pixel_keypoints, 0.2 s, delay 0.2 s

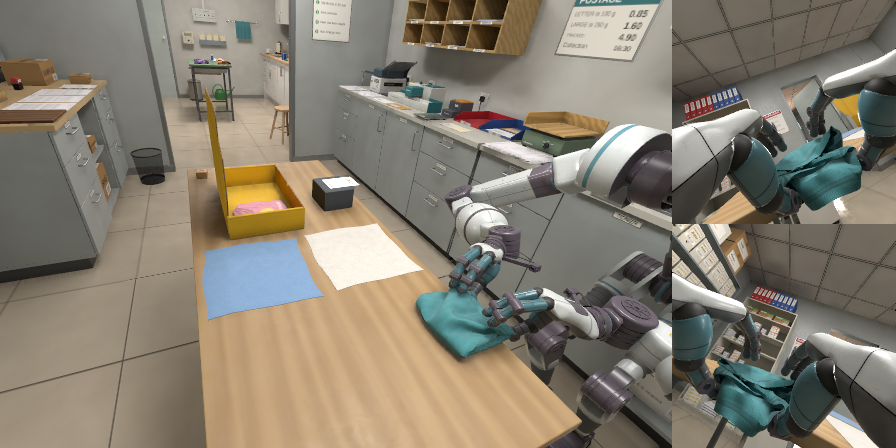R 299 159 734, -62 75 -24, -42 -57 -71, 69, tips 21 13 153, 30 102 154, 6 103 154. L 339 210 654, -86 44 25, 50 66 56, 70, tips 22 -12 153, 30 -103 155, 6 -103 155. Base. Camera 525, 7 -85 -52

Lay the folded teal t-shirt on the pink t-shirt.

R649539494630611496623595507t500506500i500494500m500494500 L718617489664662501653639514t500494500i500506500m500506500
